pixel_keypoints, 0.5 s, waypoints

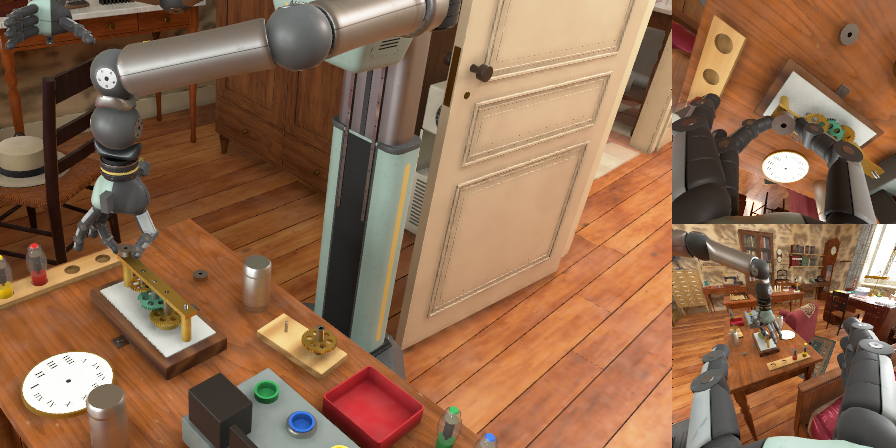R -577 -379 1332, 34 58 -74, -92 3 -39, 126, tips 0 -75 145, 23 74 147, 0 74 147, -23 74 147. L -367 41 1153, -11 84 53, 96 23 -17, 21, tips 0 20 144, 23 -78 145, 0 -19 146, -23 -78 145. Base. Camera 791, 10 -85 -52

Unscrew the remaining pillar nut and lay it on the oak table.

R214188500 L286445500297530510284538489t500483493i500500500m500525489r500500500 B500500500
